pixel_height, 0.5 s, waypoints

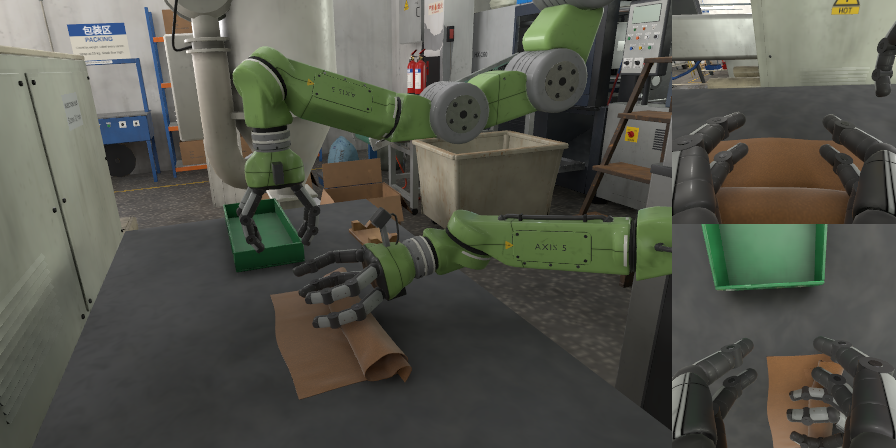R -107 272 726, 0 100 0, 97 0 26, 61, tips 18 -39 147, 18 38 147, -18 38 147, -18 -39 147. L -51 308 586, -95 18 -26, -25 5 97, 79, tips 18 48 147, 18 -48 147, -18 -48 146, -18 49 147. Base. Camera 358, -2 33 94, 100 5 0

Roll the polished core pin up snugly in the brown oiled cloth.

R281236086500500500501t500500500i500500500m500500500r500501500 L350272073498500501501t500501500i500500500m500499500r500500500 B500500500
